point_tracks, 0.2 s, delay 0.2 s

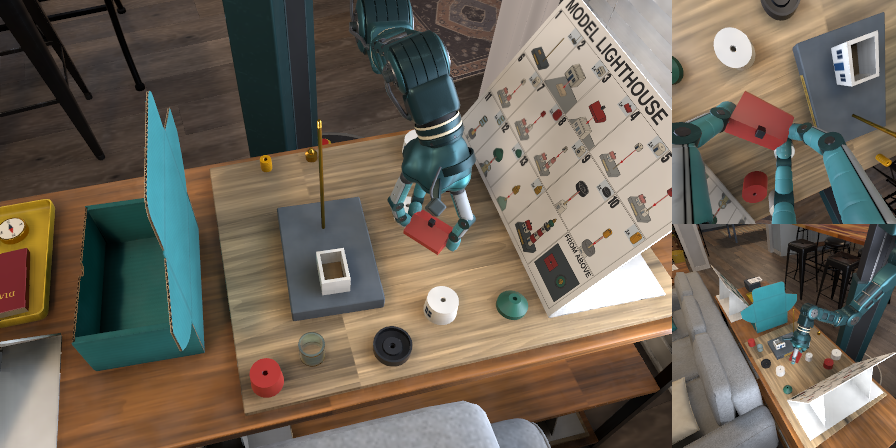R 118 -13 870, -16 63 76, -77 -57 30, 44, tips 0 -69 152, 10 6 154, -9 5 154. Base. Camera 792, -1 -60 -80
0: (437.6, 157.5, 0.779)
1: (431.2, 226.6, 0.861)
2: (396.8, 202.6, 0.880)
3: (0.000, -0.069, 0.152)
4: (0.010, 0.006, 0.154)
5: (-0.009, 0.005, 0.154)
base: (0.000, 0.000, 0.000)

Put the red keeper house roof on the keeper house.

0: (399.9, 162.9, 0.748)
1: (388.1, 230.3, 0.833)
2: (368.9, 205.5, 0.854)
3: (0.000, -0.058, 0.153)
4: (0.006, 0.003, 0.152)
5: (-0.003, 0.002, 0.151)
